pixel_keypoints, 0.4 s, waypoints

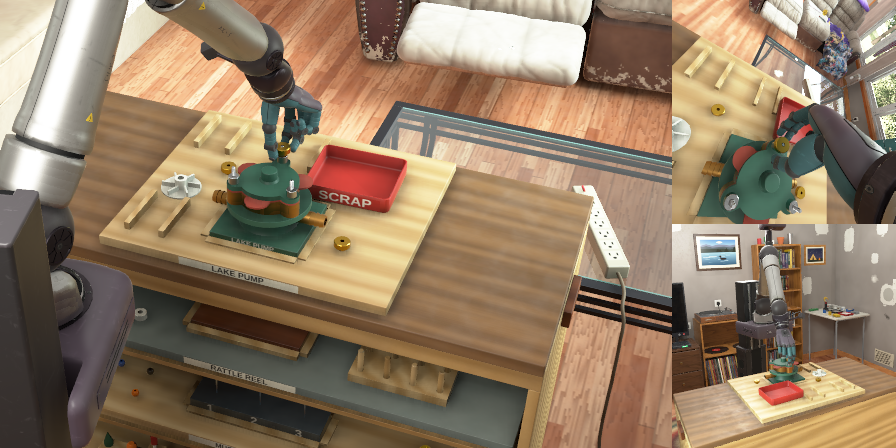R -87 -124 1795, -10 85 52, 52 -40 76, 30, tips 15 24 124, 24 69 126, 6 69 125, -10 40 66, -22 39 60. Camera 1107, 3 -80 -60

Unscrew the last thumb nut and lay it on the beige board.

R454283495429381507462382492t501501500i500500500m500499500r500500499l501500499
